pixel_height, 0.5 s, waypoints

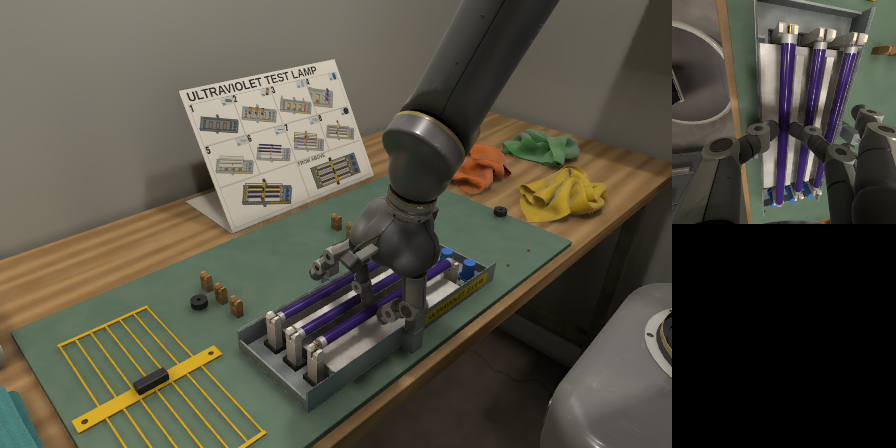R 65 473 593, -15 97 19, -66 -24 71, 10, tips 0 -18 176, 30 97 176, 0 15 178, -30 95 176. Base. Camera 565, 1 50 86, 100 -1 0

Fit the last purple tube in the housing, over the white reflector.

R376309077500500500490t500502500i500500500m500496499r500500500 B500500500
